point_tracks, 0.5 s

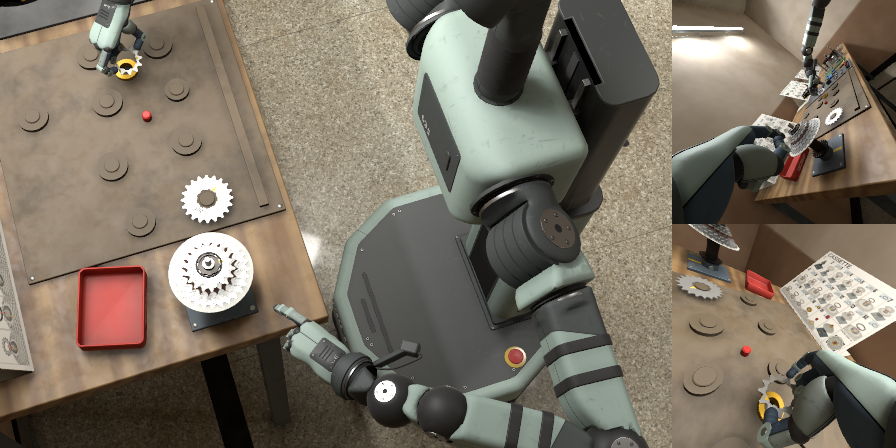R -354 -277 1771, 19 50 85, -60 74 -30, 29, tips 13 11 91, 13 69 91, 5 38 52, -8 35 47. L -53 166 1499, -39 6 92, 69 68 25, 0, tips 27 -65 79, 24 -93 102, 4 -34 54, -8 -32 49. Base. Camera 2453, 1 -37 -93
0: (100.0, 12.8, 1.669)
1: (136.2, 49.9, 1.778)
2: (117.0, 70.1, 1.763)
3: (0.013, 0.011, 0.091)
4: (0.013, 0.069, 0.091)
5: (0.005, 0.038, 0.052)
6: (-0.008, 0.035, 0.047)
10: (330.6, 342.0, 1.389)
11: (303.2, 342.5, 1.502)
12: (293.4, 333.5, 1.497)
13: (0.027, -0.065, 0.079)
14: (0.024, -0.093, 0.102)
15: (0.004, -0.034, 0.054)
16: (-0.008, -0.032, 0.049)
base: (0.000, 0.000, 0.000)

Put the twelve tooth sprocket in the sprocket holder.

0: (100.6, 13.8, 1.673)
1: (133.6, 53.7, 1.780)
2: (120.4, 67.5, 1.770)
3: (0.013, 0.016, 0.090)
4: (0.014, 0.063, 0.090)
6: (-0.008, 0.036, 0.047)
10: (330.9, 342.4, 1.389)
11: (303.4, 342.8, 1.502)
12: (293.6, 333.8, 1.497)
13: (0.028, -0.066, 0.080)
16: (-0.008, -0.032, 0.050)
